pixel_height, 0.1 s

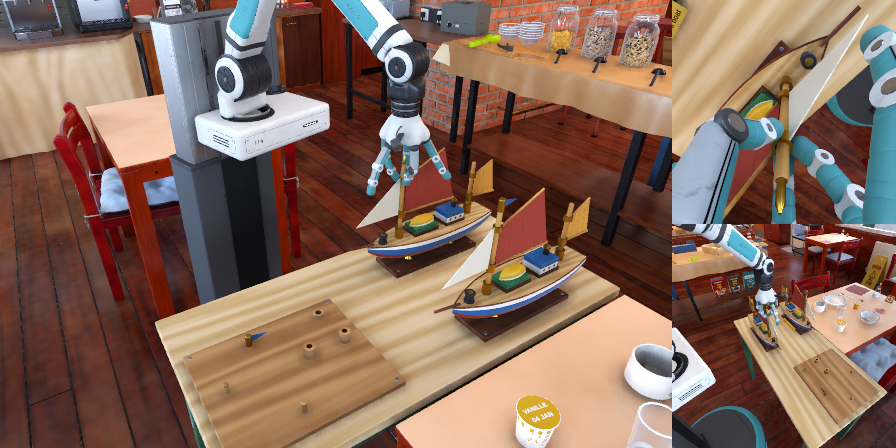R 141 483 1003, 2 100 1, -33 -1 94, 12, tips 0 -15 146, 89 -29 145, 8 11 146, -8 11 146, -94 -31 144. Base. Camera 713, -1 51 86, 100 2 0

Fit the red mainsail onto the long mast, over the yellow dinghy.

R402177229500500500501t500499500i500500500m500501500r500501500l499500500
